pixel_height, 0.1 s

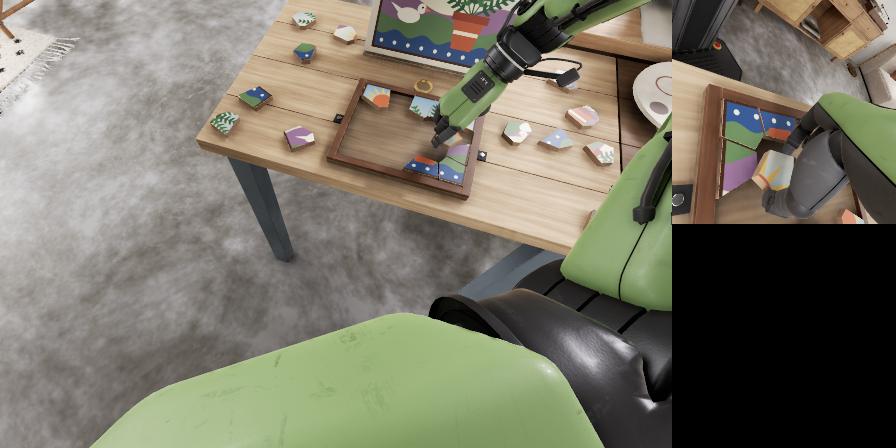R 215 493 428, -6 97 22, -79 9 -61, 26, tips 16 18 124, 15 73 125, 7 45 63, -11 43 55. Base. Head -17 64. Camera 547, 0 90 43, 100 0 0

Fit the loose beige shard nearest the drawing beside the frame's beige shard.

R441138053495492495485t501511498i501489498m500500500r500500500 E500500
